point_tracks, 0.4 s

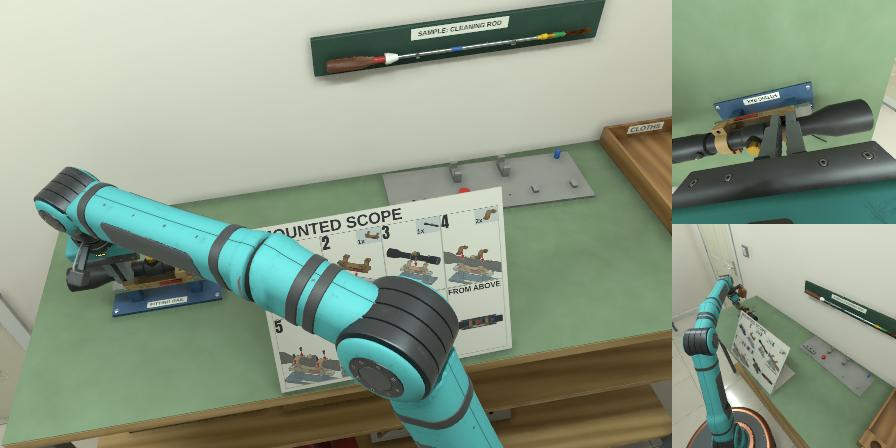R -396 96 1048, 5 59 81, -99 16 -5, 8. Base. Camera 1757, -7 -69 -72
0: (97.8, 237.8, 0.951)
1: (130.5, 273.1, 1.048)
2: (115.7, 275.5, 1.047)
base: (0.000, 0.000, 0.000)

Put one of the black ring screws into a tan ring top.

0: (97.7, 236.3, 0.949)
1: (130.7, 271.8, 1.046)
2: (115.5, 274.2, 1.045)
